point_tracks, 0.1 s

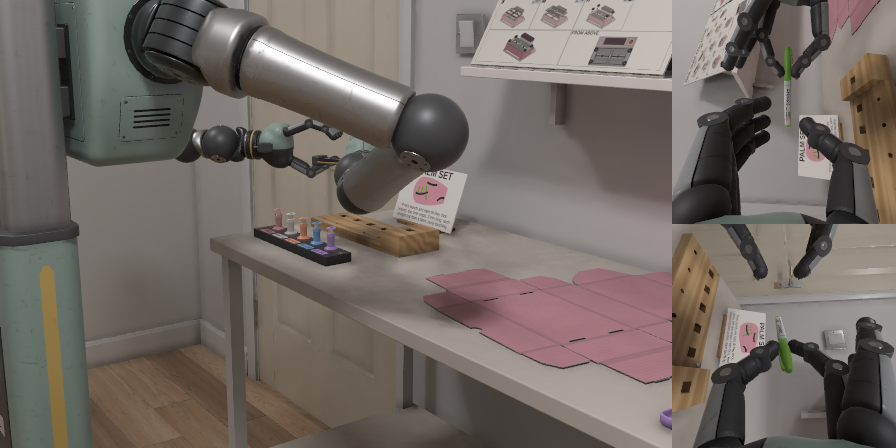R 70 -137 1666, 15 -24 96, -4 -97 -24, 7, tips 0 -13 144, 23 85 142, 0 11 146, -23 85 143. L -8 -154 1733, 98 4 -21, 0 98 21, 33, tips 0 27 144, 23 -23 146, 0 -23 146, -23 -23 146. Base. Camera 448, -1 -97 -23
0: (364.1, 162.6, 1.551)
1: (371.6, 158.6, 1.669)
2: (371.2, 144.9, 1.663)
3: (0.000, -0.013, 0.144)
4: (0.023, 0.085, 0.142)
5: (0.000, 0.011, 0.146)
6: (-0.023, 0.085, 0.143)
10: (273.2, 144.3, 1.758)
11: (331.1, 158.9, 1.739)
12: (331.0, 132.6, 1.728)
13: (0.000, 0.027, 0.144)
14: (0.023, -0.023, 0.146)
15: (0.000, -0.023, 0.146)
16: (-0.023, -0.023, 0.146)
base: (0.000, 0.000, 0.000)

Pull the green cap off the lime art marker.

0: (357.9, 169.9, 1.556)
1: (368.4, 156.6, 1.670)
2: (368.3, 146.6, 1.663)
3: (0.000, -0.003, 0.139)
4: (0.023, 0.085, 0.143)
5: (0.000, -0.006, 0.138)
10: (274.0, 144.4, 1.757)
11: (332.0, 158.8, 1.738)
12: (331.9, 132.6, 1.727)
13: (0.000, 0.026, 0.144)
14: (0.023, -0.024, 0.147)
15: (0.000, -0.024, 0.146)
16: (-0.023, -0.024, 0.147)
